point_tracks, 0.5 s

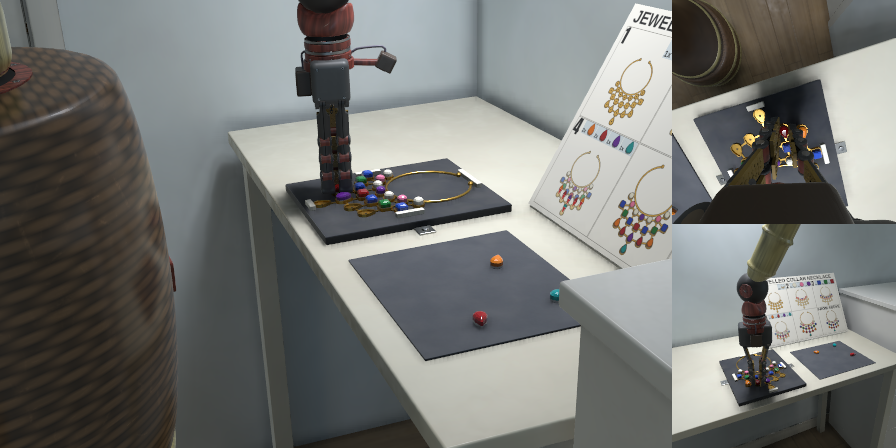R 0 -68 1246, 6 92 40, -4 -40 92, 13. Camera 1246, -6 -92 -39
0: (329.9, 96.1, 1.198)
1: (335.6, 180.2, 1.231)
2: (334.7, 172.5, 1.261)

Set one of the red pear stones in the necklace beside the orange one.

0: (330.2, 103.2, 1.201)
1: (335.7, 185.4, 1.240)
2: (335.1, 180.6, 1.259)
